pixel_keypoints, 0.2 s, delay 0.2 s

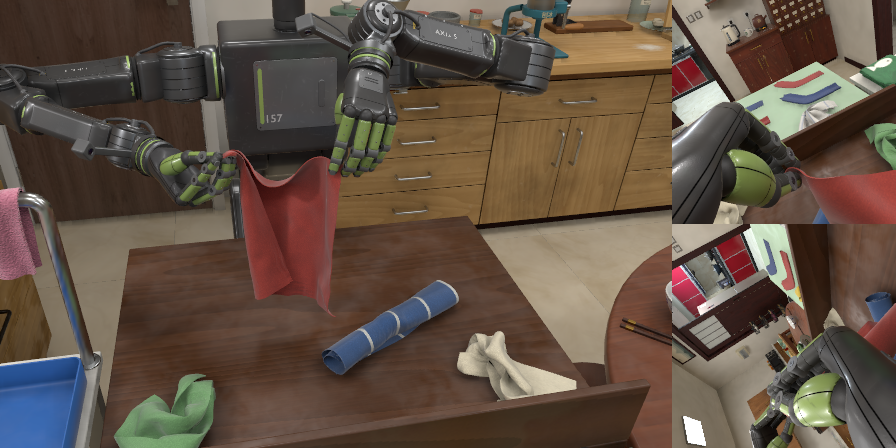R -170 -88 852, 75 -32 -58, 29 95 -14, 0, tips 14 44 124, 22 50 126, 4 50 126, -13 47 122, -27 49 110. L 4 -82 840, -27 93 26, -14 -30 94, 0, tips 16 -37 125, 22 -51 126, 3 -46 125, -13 -47 121, -28 -49 109. Base. Camera 1496, 1 -84 -54

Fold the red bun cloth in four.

R350433529373397493383418503t502509497i499492497m500496498r500500500l500501500 L526284500501409502503414497t500487496i499509497m500502499r500500500l500500500 B500500500
